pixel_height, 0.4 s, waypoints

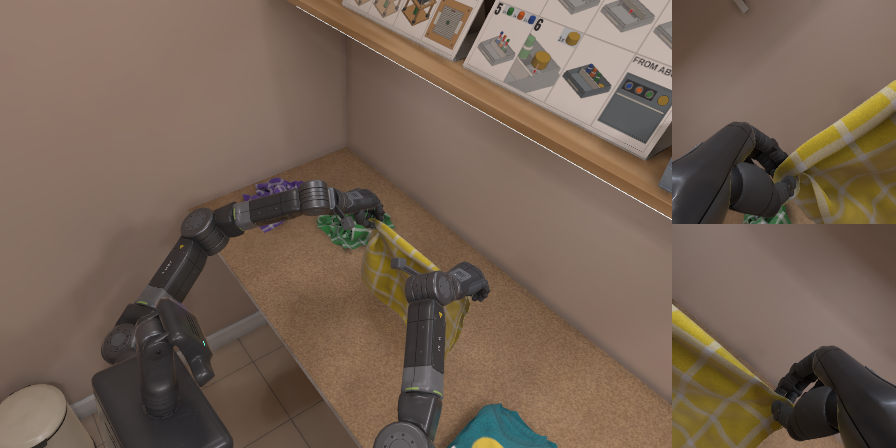R 269 946 821, 24 95 22, 69 -32 65, 0, tips 17 43 122, 21 58 125, 4 58 124, -12 54 122, -28 56 110. L 76 948 1066, 27 95 18, -79 32 -52, 0, tips 17 -44 122, 21 -59 125, 4 -56 124, -13 -54 121, -28 -56 109. Base. Camera 1239, -1 66 75, 100 2 0

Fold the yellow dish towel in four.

R467285309502500499500t500510496i500493498m499497499r500501500l500501500 L376216307501500499500t500493497i499509497m500502499r500500500l500499500 B500500500
